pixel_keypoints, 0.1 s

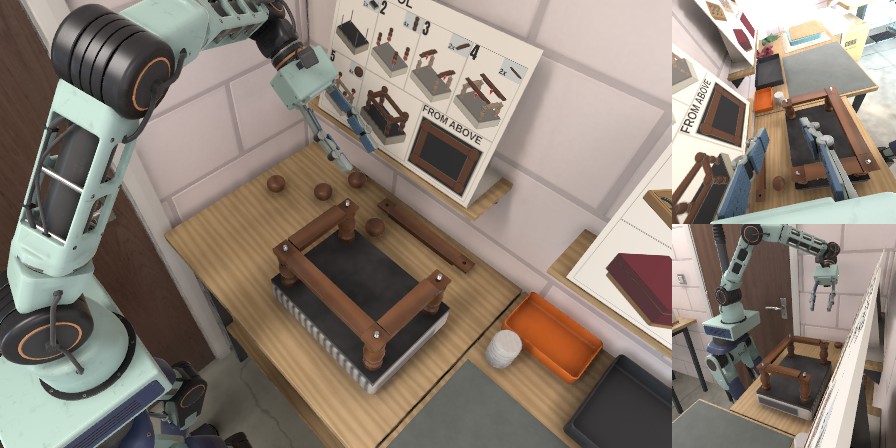R 34 -131 813, 58 79 18, -69 60 -41, 55. Base. Camera 924, -1 -62 -79

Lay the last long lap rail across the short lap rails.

R478320521
